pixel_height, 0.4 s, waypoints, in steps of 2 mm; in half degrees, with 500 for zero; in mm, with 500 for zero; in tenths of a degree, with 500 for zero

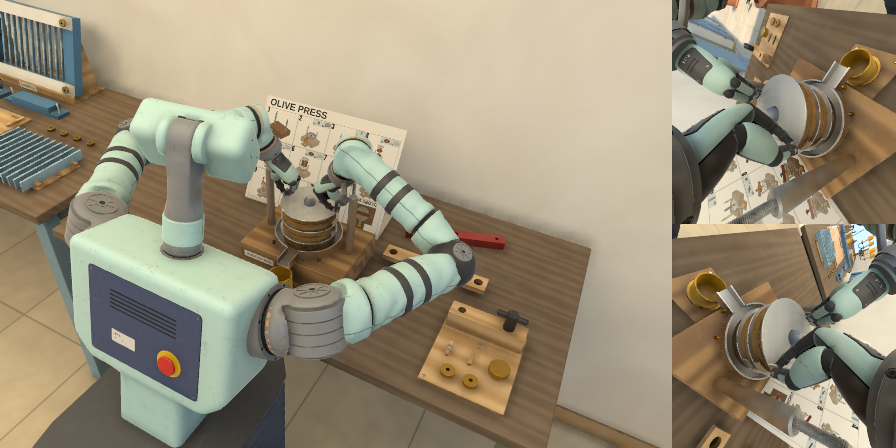R 32 748 1001, 33 93 18, -83 19 52, 0, tips 14 35 103, 15 45 103, 5 38 53. L -87 749 1063, -4 92 38, -90 -20 40, 0, tips 14 -34 103, 15 -43 103, 6 -38 53. Base. Camera 1720, 3 62 78, 100 -5 0

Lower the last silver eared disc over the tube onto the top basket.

R335208485500500500500t503522488i503482490m500500500 L285191485500500500500t503477489i503518490m500501501 B500500500
